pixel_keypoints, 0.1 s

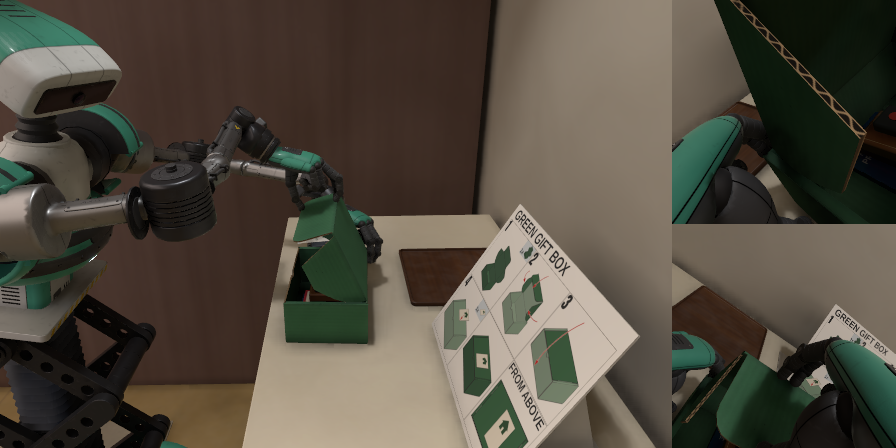R -39 -50 1126, 29 89 36, 95 -24 -18, 62, tips 15 10 125, 23 86 125, 6 88 124, -10 40 66, -21 39 60. L 51 79 1252, 13 99 3, -83 9 55, 57, tips 15 -11 125, 24 -83 125, 6 -82 125, -10 -40 66, -21 -39 60. Base. Camera 626, -1 -92 -39

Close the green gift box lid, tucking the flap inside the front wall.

R459407514459491512493479513t500498499i500499500m500499502r500500500l500501500 L514474500509550499534549502t500500500i500503500r500500500l500500500 B500500500
